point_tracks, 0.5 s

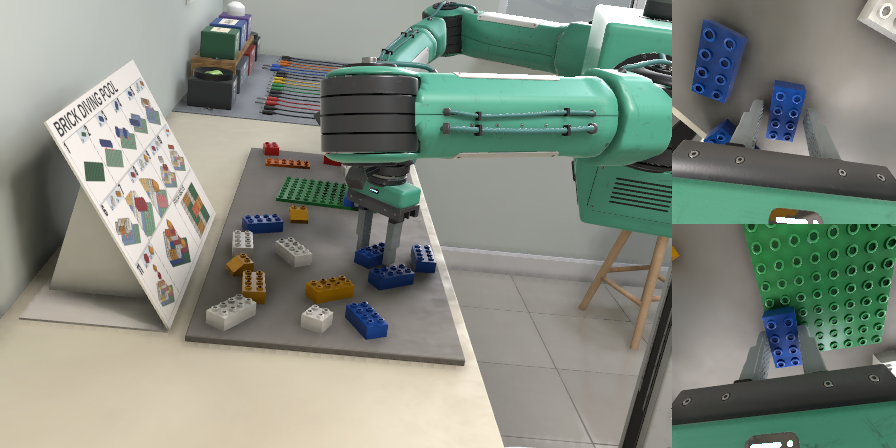R 47 -51 1480, -10 92 37, 8 -36 93, 30. L 64 42 1261, -10 92 37, -71 -33 62, 46. Base. Camera 523, 10 -93 -37
0: (367.6, 134.6, 1.436)
1: (359.4, 200.5, 1.456)
2: (360.8, 191.7, 1.503)
10: (384.6, 178.9, 1.217)
11: (360.0, 242.3, 1.281)
12: (390.5, 256.7, 1.240)
base: (0.000, 0.000, 0.000)

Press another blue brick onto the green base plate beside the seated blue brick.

0: (367.6, 135.1, 1.436)
1: (359.3, 202.7, 1.447)
2: (361.2, 190.6, 1.512)
10: (384.5, 179.3, 1.216)
11: (370.3, 247.6, 1.266)
12: (379.5, 252.0, 1.254)
